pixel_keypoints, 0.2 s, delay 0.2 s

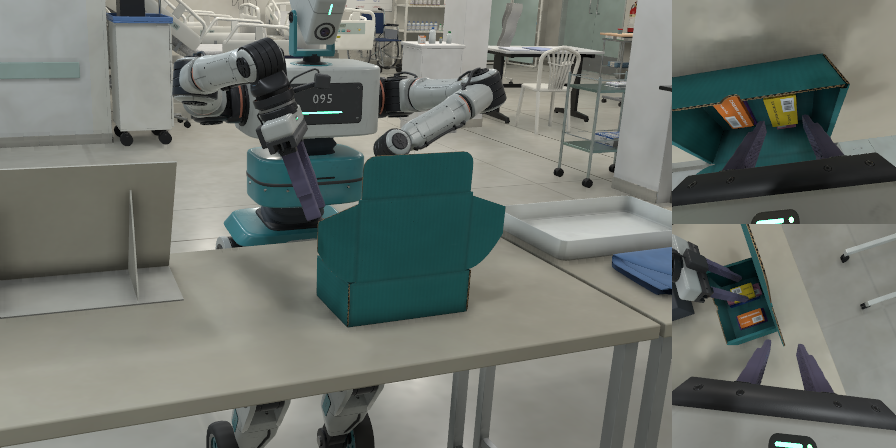R -37 -29 1368, 33 90 27, -10 32 -94, 48. L 156 93 1566, 16 96 -22, 93 -8 36, 68. Base. Camera 607, 3 -96 -29

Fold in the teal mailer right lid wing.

R453375500 L563431491601516497548520481 B500500500
